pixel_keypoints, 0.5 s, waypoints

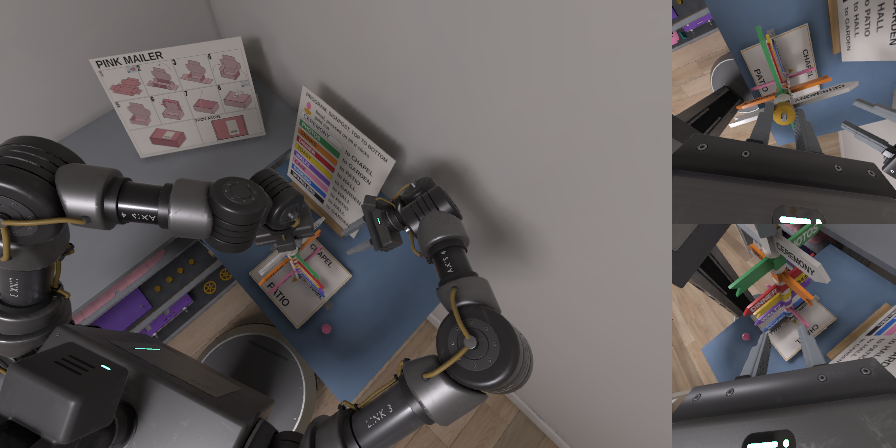R 33 41 757, -70 42 58, -24 -90 37, 39. L -101 41 692, -2 39 92, 98 -19 9, 28. Base. Camera 961, 2 -38 -92

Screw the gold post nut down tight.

R553492501516542500510508500 L445494499456532492450521507 B500500500
